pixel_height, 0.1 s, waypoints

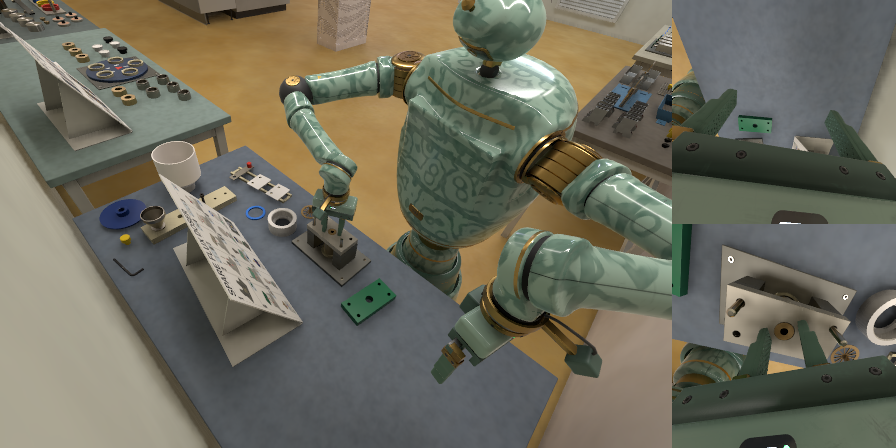R 39 682 624, 0 100 0, -97 0 25, 34. L 231 463 190, 0 100 -1, -86 0 -51, 110. Base. Camera 792, 5 73 69, 100 -7 0

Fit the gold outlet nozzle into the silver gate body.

R332224127500500500501 L469353329500502500500 B500500500
